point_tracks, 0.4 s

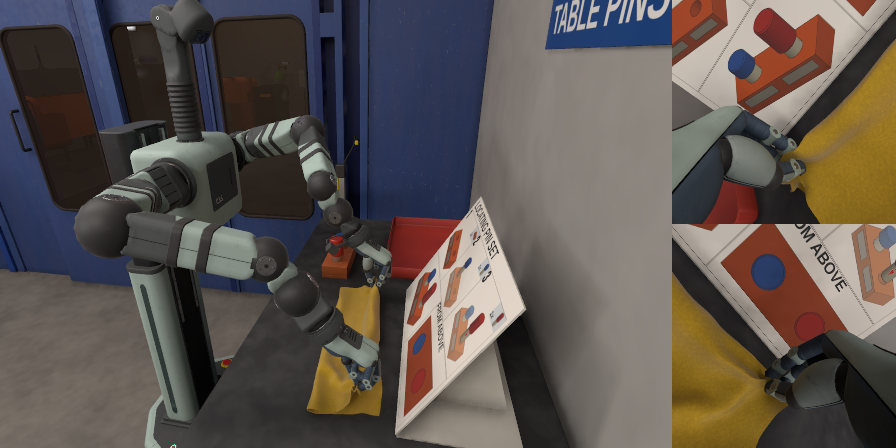R 42 268 664, 3 92 40, 98 5 -19, 0, tips 13 35 104, 20 45 106, 4 44 106, -8 35 48. L 101 146 942, 2 92 40, -98 -6 20, 0, tips 13 -30 105, 20 -42 105, 2 -39 105, -8 -35 48. Base. Camera 557, -3 -92 -40
0: (358.7, 322.1, 0.616)
1: (353.4, 378.3, 0.666)
2: (365.0, 379.8, 0.662)
3: (0.013, 0.035, 0.104)
4: (0.020, 0.045, 0.106)
5: (0.004, 0.044, 0.106)
6: (-0.008, 0.035, 0.048)
10: (377.3, 238.4, 0.895)
11: (372.2, 282.5, 0.944)
12: (380.4, 283.3, 0.940)
13: (0.013, -0.030, 0.105)
14: (0.020, -0.042, 0.105)
15: (0.002, -0.039, 0.105)
16: (-0.008, -0.035, 0.048)
base: (0.000, 0.000, 0.000)

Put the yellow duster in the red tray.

0: (356.5, 312.6, 0.610)
1: (351.2, 370.0, 0.660)
2: (362.8, 371.5, 0.656)
3: (0.015, 0.050, 0.097)
4: (0.018, 0.035, 0.102)
5: (0.004, 0.035, 0.101)
6: (-0.008, 0.035, 0.047)
10: (375.4, 231.8, 0.888)
11: (370.3, 276.5, 0.937)
12: (378.5, 277.3, 0.933)
13: (0.014, -0.049, 0.097)
14: (0.016, -0.031, 0.101)
15: (0.004, -0.032, 0.101)
16: (-0.008, -0.036, 0.047)
